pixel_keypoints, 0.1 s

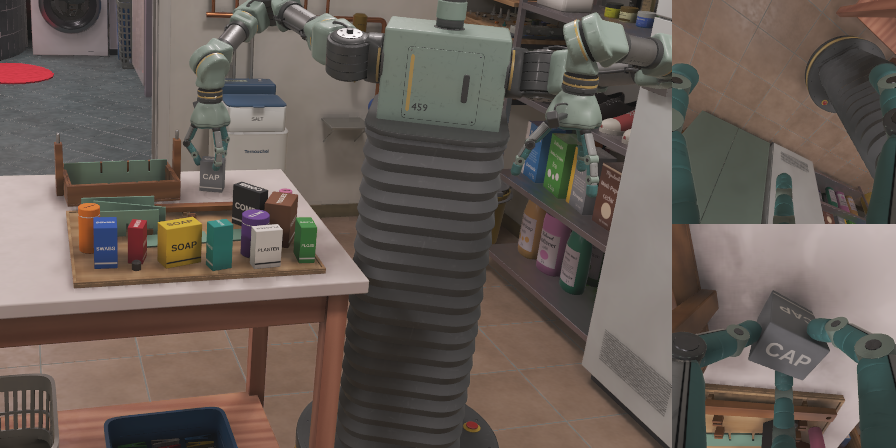R -307 -155 2202, -4 93 36, 100 5 -2, 46, tips 0 -30 146, 27 16 148, -28 16 148. L 404 -89 1595, -8 92 37, -99 -13 9, 142, tips 0 82 147, 71 -41 147, -71 -41 147. Base. Camera 1648, 8 -93 -37

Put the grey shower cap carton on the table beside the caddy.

R374333500361403500389406500t500497500i502502500m498501500 L737326500679416500770432500 B500500500
